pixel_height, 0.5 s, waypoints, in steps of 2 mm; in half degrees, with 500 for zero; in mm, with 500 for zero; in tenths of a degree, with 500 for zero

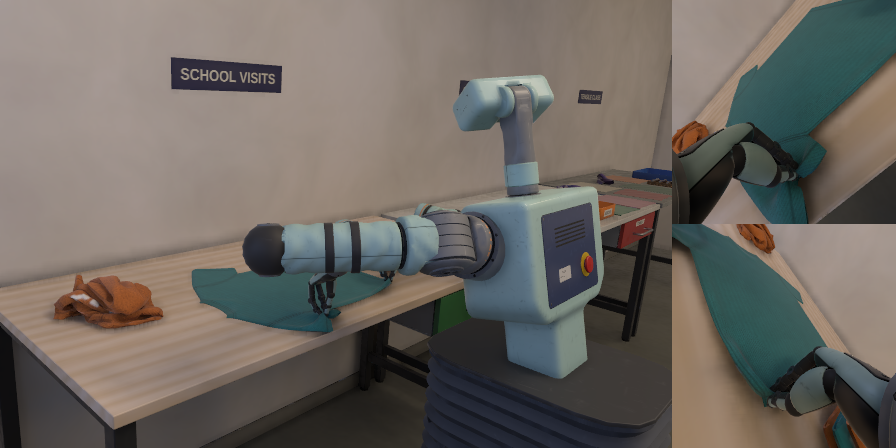R 169 512 1511, 0 100 0, -95 0 30, 0, tips 13 30 105, 18 41 105, 4 42 106. L -1 508 1235, 12 99 -11, 76 -16 -63, 0, tips 11 -35 105, 18 -41 105, 3 -43 105. Base. Camera 1336, 1 24 97, 100 -5 0

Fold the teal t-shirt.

R389277413500501500500t506540476i495474484m501486492 L327310415497502496500t507462476i496525484m501514492 B500500500
